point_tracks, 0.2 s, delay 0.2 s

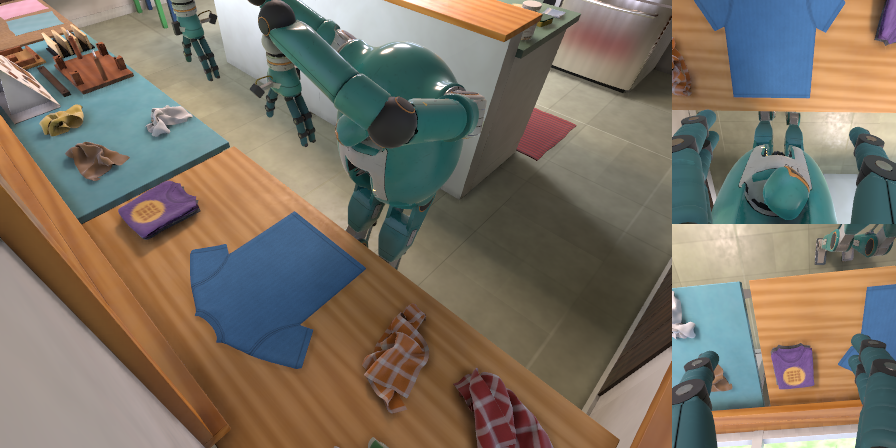R -403 -470 1188, 1 67 74, 67 55 -51, 126, tips 0 -75 146, 12 74 147, -12 74 147. L -113 -236 949, 0 67 74, -67 -55 50, 126, tips 0 75 145, 12 -74 147, -12 -74 147. Base. Camera 1761, 0 -67 -74
0: (188.0, 22.4, 1.099)
1: (187.5, 56.4, 1.225)
2: (211.9, 73.4, 1.151)
3: (0.000, -0.075, 0.146)
4: (0.012, 0.074, 0.147)
5: (-0.012, 0.074, 0.147)
10: (282.1, 75.8, 0.860)
11: (269.2, 111.0, 0.985)
12: (306.8, 137.2, 0.912)
13: (0.000, 0.075, 0.145)
14: (0.012, -0.074, 0.147)
15: (-0.012, -0.074, 0.147)
base: (0.000, 0.000, 0.000)

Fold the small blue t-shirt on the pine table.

0: (188.4, 22.2, 1.099)
1: (187.8, 56.1, 1.225)
2: (212.3, 73.2, 1.151)
10: (282.8, 75.5, 0.859)
11: (269.7, 110.7, 0.985)
12: (307.4, 136.9, 0.912)
base: (0.003, -0.005, -0.009)
